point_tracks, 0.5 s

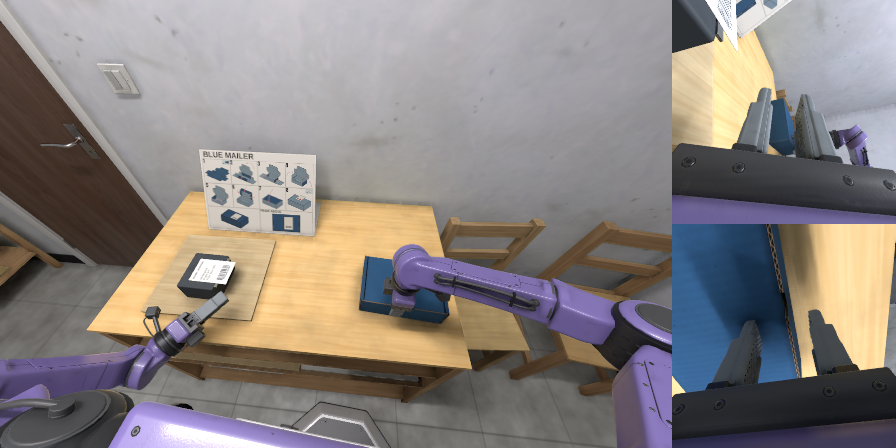R 166 220 679, 1 63 78, -17 77 -61, 48. L -304 199 647, 65 -57 50, 31 -40 -86, 26. Base. Head 9 48. Camera 733, 0 -67 -74
0: (403.8, 283.4, 0.586)
1: (394.9, 290.5, 0.700)
2: (394.4, 314.1, 0.659)
10: (176.4, 334.2, 0.588)
11: (219.6, 296.9, 0.627)
12: (221.4, 299.3, 0.667)
base: (0.000, 0.000, 0.000)
head: (0.157, 0.839)

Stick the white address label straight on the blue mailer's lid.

0: (403.8, 283.7, 0.588)
1: (395.0, 290.9, 0.702)
2: (394.5, 314.4, 0.661)
10: (194.9, 342.4, 0.598)
11: (213.7, 292.8, 0.662)
12: (219.4, 300.4, 0.696)
